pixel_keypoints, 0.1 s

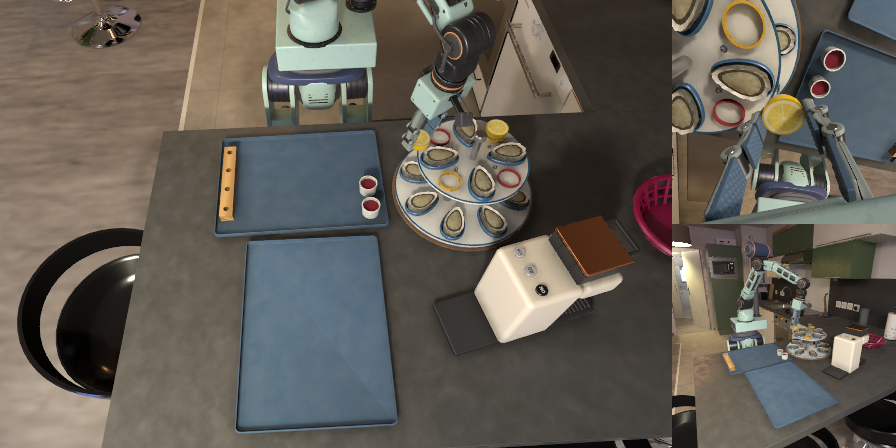R 181 -192 1021, -11 39 91, -80 51 -32, 48. Base. Camera 973, -1 -54 -84

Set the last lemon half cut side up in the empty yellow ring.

R624333477614374479593394480 B500500500
